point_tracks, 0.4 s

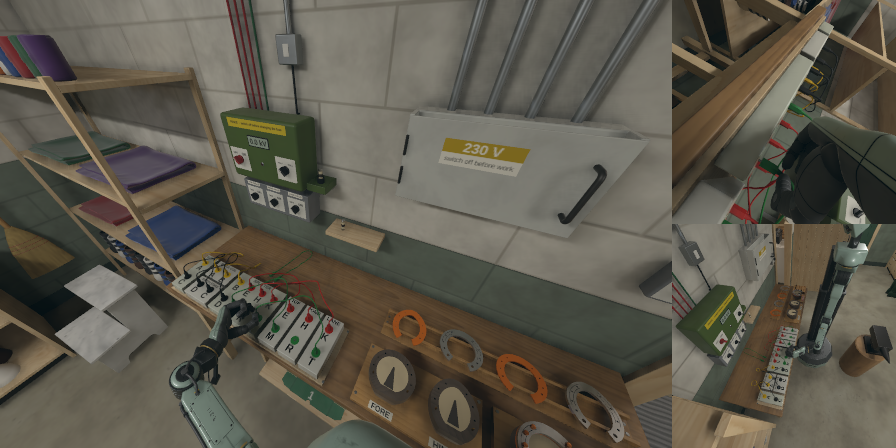R -285 311 806, 79 -23 57, -60 -50 63, 1, tips 22 41 129, 24 71 131, 8 52 89, -13 48 79. Base. Head -62 38. Camera 839, 0 -79 -62
0: (219.8, 325.8, 0.738)
1: (257.0, 311.7, 0.799)
2: (254.8, 307.3, 0.813)
3: (0.022, 0.041, 0.129)
4: (0.024, 0.071, 0.131)
5: (0.008, 0.052, 0.089)
6: (-0.013, 0.048, 0.079)
base: (0.000, 0.000, 0.000)
head: (-1.083, 0.664)

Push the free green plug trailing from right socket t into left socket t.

0: (220.5, 326.6, 0.741)
1: (257.5, 312.4, 0.803)
2: (255.4, 308.3, 0.816)
3: (0.022, 0.046, 0.129)
4: (0.025, 0.063, 0.131)
